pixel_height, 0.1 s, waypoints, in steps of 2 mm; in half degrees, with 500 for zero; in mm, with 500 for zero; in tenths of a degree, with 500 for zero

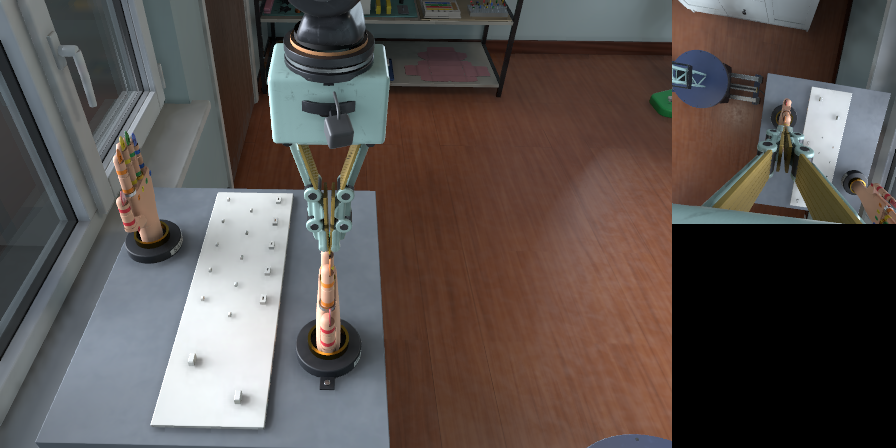R -6 480 511, 0 100 1, -100 0 0, 1. Base. Camera 1544, 0 67 74, 100 -1 0

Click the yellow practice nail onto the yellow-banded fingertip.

R329234529499500500499 B500500500
